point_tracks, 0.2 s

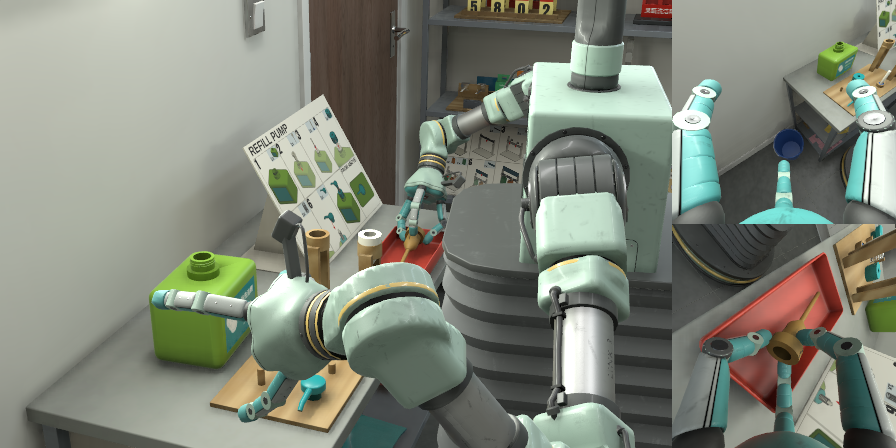R 170 23 1887, -25 90 -35, -94 -31 -15, 35, tips 0 -25 146, 21 12 146, -23 14 146. L -98 104 875, -60 12 79, 60 -58 54, 142, tips 0 82 147, 71 -41 147, -71 -41 147. Base. Camera 813, -1 -92 -40
0: (426.6, 183.5, 1.929)
1: (426.6, 237.6, 1.892)
2: (402.8, 229.6, 1.883)
3: (0.000, -0.025, 0.146)
4: (0.021, 0.012, 0.146)
5: (-0.023, 0.014, 0.146)
10: (304.9, 325.0, 0.780)
11: (287.6, 278.1, 0.919)
12: (178.1, 384.9, 0.831)
13: (0.000, 0.082, 0.147)
14: (0.071, -0.041, 0.147)
15: (-0.071, -0.041, 0.147)
base: (0.000, 0.000, 0.000)

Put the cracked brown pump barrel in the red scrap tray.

0: (426.8, 187.6, 1.935)
1: (423.7, 240.7, 1.897)
2: (406.3, 234.8, 1.891)
3: (0.000, -0.020, 0.145)
4: (0.019, 0.012, 0.145)
5: (-0.016, 0.008, 0.144)
10: (305.0, 325.1, 0.780)
11: (287.6, 278.1, 0.919)
12: (178.2, 385.0, 0.831)
